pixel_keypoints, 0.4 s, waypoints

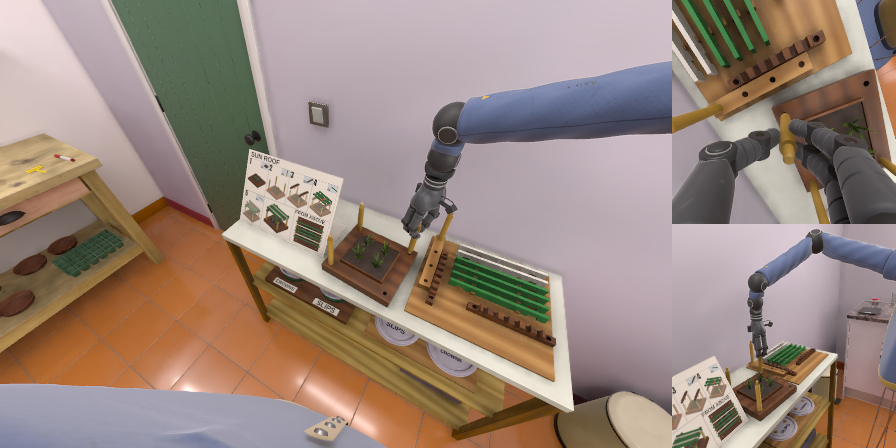R 268 17 814, -2 71 71, -86 35 -37, 7, tips 0 -15 176, 15 15 178, -15 14 178. Base. Camera 747, 0 -71 -71

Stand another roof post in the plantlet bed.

R588469512581509509577511513t500509497i500493497m500493497 B500500500
